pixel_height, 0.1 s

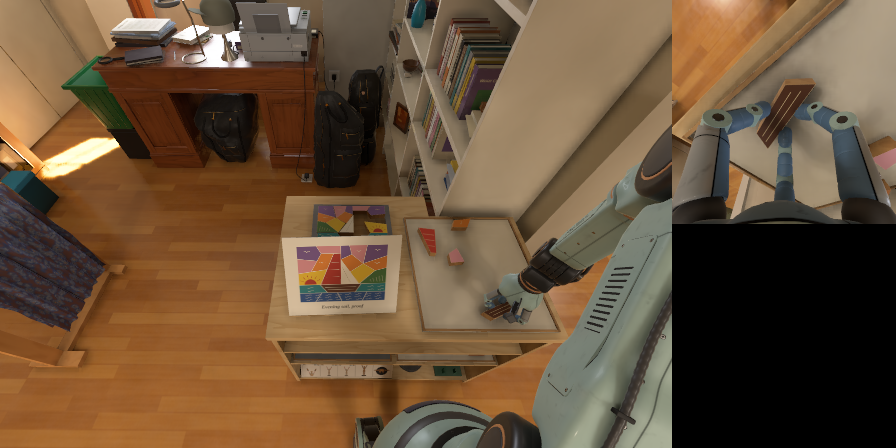R 452 763 293, -1 100 0, -37 0 93, 29, tips 0 -25 146, 17 12 146, -18 12 145. Base. Camera 798, 0 80 60, 100 0 0

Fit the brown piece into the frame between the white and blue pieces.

R502302054500500500483t500507497i496494497m504495499 B500500500
